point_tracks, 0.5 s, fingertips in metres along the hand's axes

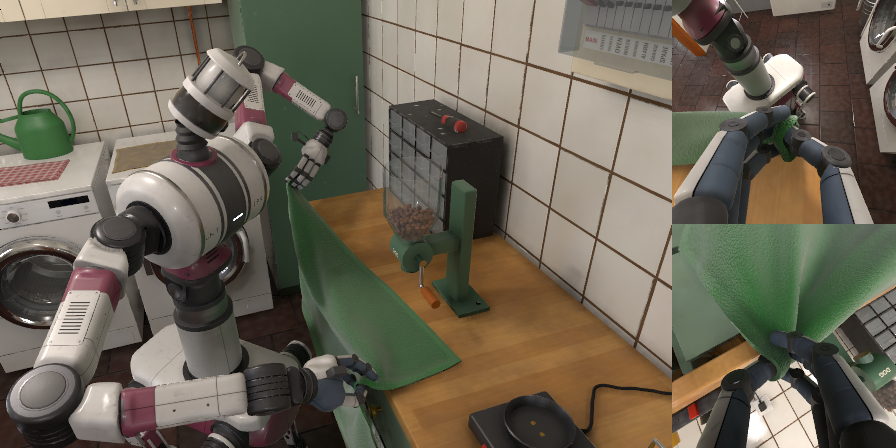R 53 301 964, 70 15 70, -34 -79 51, 0, tips 0 -5 145, 23 -6 143, 0 13 149, -23 -5 144. L -133 -135 1587, -56 83 3, -32 -25 92, 1, tips 0 5 142, 23 -3 144, 0 -14 148, -23 -3 144. Camera 1640, -6 -87 -49
0: (317.1, 383.3, 0.880)
1: (364.1, 383.9, 0.959)
2: (360.4, 374.1, 0.969)
3 thumb: (0.000, -0.005, 0.145)
4 index: (0.023, -0.006, 0.143)
5 middle: (0.000, 0.013, 0.149)
6 ring: (-0.023, -0.005, 0.144)
10: (314.5, 149.3, 1.584)
11: (292.5, 180.1, 1.596)
12: (294.1, 181.2, 1.578)
13 thumb: (0.000, 0.005, 0.142)
14 index: (0.023, -0.003, 0.144)
15 middle: (0.000, -0.014, 0.148)
16 ring: (-0.023, -0.003, 0.144)

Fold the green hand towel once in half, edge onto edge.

0: (315.9, 377.5, 0.878)
1: (363.5, 381.8, 0.954)
2: (360.4, 371.7, 0.964)
3 thumb: (0.000, 0.010, 0.138)
5 middle: (0.000, -0.002, 0.143)
10: (308.5, 151.0, 1.586)
11: (283.6, 179.6, 1.592)
12: (285.2, 180.6, 1.573)
13 thumb: (0.000, -0.003, 0.139)
14 index: (0.023, -0.002, 0.144)
15 middle: (0.000, -0.002, 0.143)
16 ring: (-0.023, -0.001, 0.144)
